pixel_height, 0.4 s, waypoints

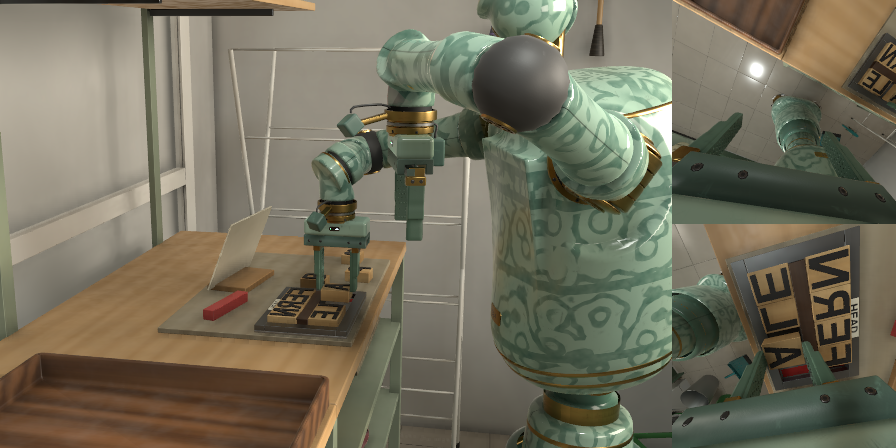R 3 427 1382, 0 100 1, -98 0 19, 50. L 99 241 1067, 0 100 0, -5 0 100, 110. Camera 494, 0 22 97, 100 0 0

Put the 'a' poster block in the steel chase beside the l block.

R334288057500500500492 L407220254
